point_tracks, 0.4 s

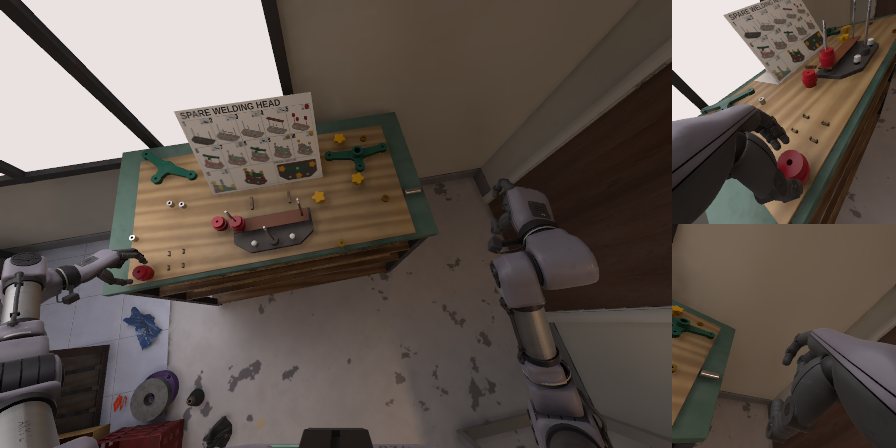R 380 -37 597, 7 3 100, 19 -98 2, 31, tips 15 15 109, 24 78 110, 5 43 74, -11 40 66, -27 38 59. L -635 148 787, 24 43 87, -33 88 -34, 52, tips 15 -13 124, 24 -80 125, 5 -81 126, -11 -40 66, -27 -38 59. Base. Head 0 69. Camera 854, 0 -36 -93
0: (529.0, 201.9, 0.477)
1: (491.9, 218.0, 0.596)
2: (495.7, 197.2, 0.597)
3: (0.015, 0.015, 0.109)
4: (0.024, 0.078, 0.110)
5: (0.005, 0.043, 0.074)
6: (-0.011, 0.040, 0.066)
7: (-0.027, 0.038, 0.059)
10: (92.7, 258.4, 0.683)
11: (127.0, 280.9, 0.775)
12: (140.9, 259.2, 0.800)
13: (0.015, -0.013, 0.124)
14: (0.024, -0.080, 0.125)
15: (0.005, -0.081, 0.126)
16: (-0.011, -0.040, 0.066)
17: (-0.027, -0.038, 0.059)
base: (0.000, 0.000, 0.000)
head: (0.002, 1.198)

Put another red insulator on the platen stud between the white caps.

0: (529.0, 201.7, 0.477)
1: (491.9, 217.9, 0.596)
2: (495.7, 197.1, 0.597)
4: (0.024, 0.078, 0.111)
5: (0.005, 0.044, 0.073)
6: (-0.011, 0.040, 0.065)
10: (97.7, 259.4, 0.695)
11: (132.1, 279.7, 0.789)
12: (143.2, 262.4, 0.809)
13: (0.015, -0.020, 0.124)
14: (0.023, -0.073, 0.125)
15: (0.005, -0.073, 0.125)
17: (-0.027, -0.038, 0.060)
